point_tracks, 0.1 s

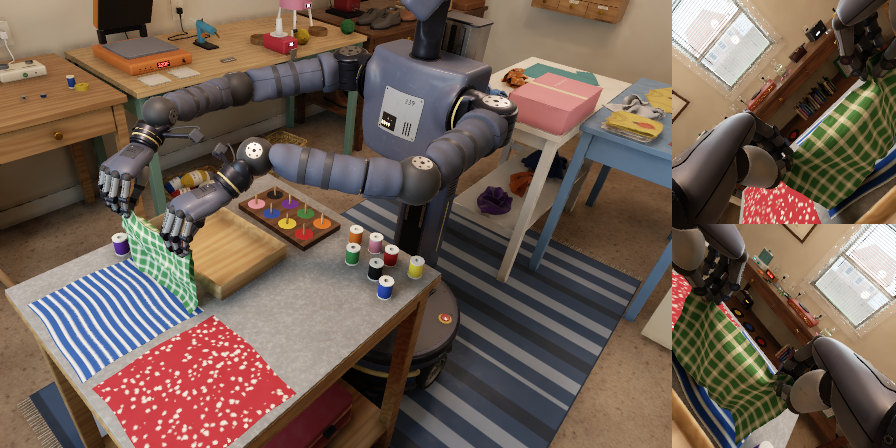R -430 -29 986, -20 94 28, -22 23 -95, 0, tips 16 45 122, 21 58 125, 4 54 124, -13 52 122, -27 54 109. L -295 41 904, -30 90 31, 72 0 69, 0, tips 16 -46 121, 21 -58 125, 4 -56 124, -13 -53 122, -28 -55 109. Base. Camera 1525, 7 -80 -59
0: (132.2, 152.1, 0.953)
1: (130.1, 208.1, 0.995)
2: (124.0, 210.1, 0.976)
3: (0.016, 0.045, 0.122)
4: (0.021, 0.058, 0.125)
5: (0.004, 0.054, 0.124)
6: (-0.013, 0.052, 0.122)
7: (-0.027, 0.054, 0.109)
10: (192.5, 185.8, 0.866)
11: (184.2, 244.3, 0.910)
12: (174.2, 244.6, 0.897)
13: (0.016, -0.046, 0.121)
14: (0.021, -0.058, 0.125)
15: (0.004, -0.056, 0.124)
16: (-0.013, -0.053, 0.122)
17: (-0.028, -0.055, 0.109)
base: (0.000, 0.000, 0.000)

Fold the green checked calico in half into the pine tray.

0: (140.9, 153.5, 0.971)
1: (137.7, 208.6, 1.011)
2: (131.7, 210.3, 0.992)
3: (0.018, 0.058, 0.116)
4: (0.020, 0.047, 0.121)
5: (0.004, 0.051, 0.122)
10: (201.0, 187.0, 0.883)
11: (191.4, 244.5, 0.926)
12: (181.7, 244.6, 0.912)
13: (0.017, -0.059, 0.115)
14: (0.020, -0.047, 0.121)
15: (0.004, -0.053, 0.123)
16: (-0.013, -0.054, 0.122)
17: (-0.028, -0.056, 0.109)
